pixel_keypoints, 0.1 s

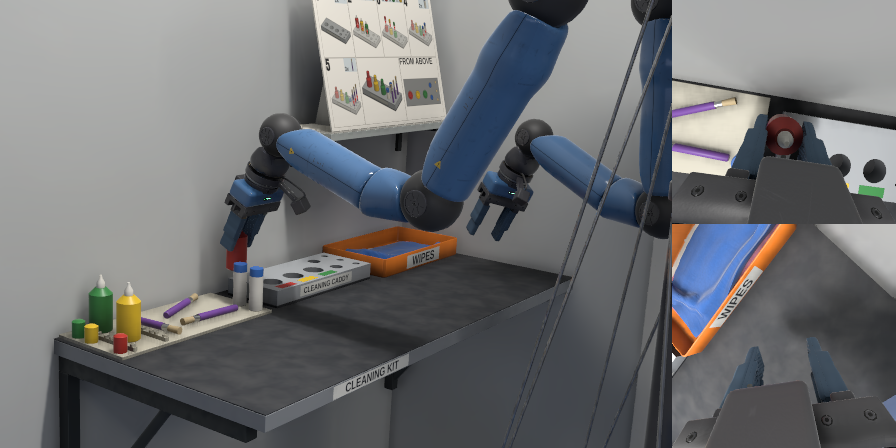R 309 13 2033, -37 82 44, 91 22 36, 50. L -180 29 1785, -38 82 44, 60 -14 79, 36. Base. Camera 517, 5 -98 -21

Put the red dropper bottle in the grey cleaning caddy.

R672436500 L438441503418521495411524511 B500500500
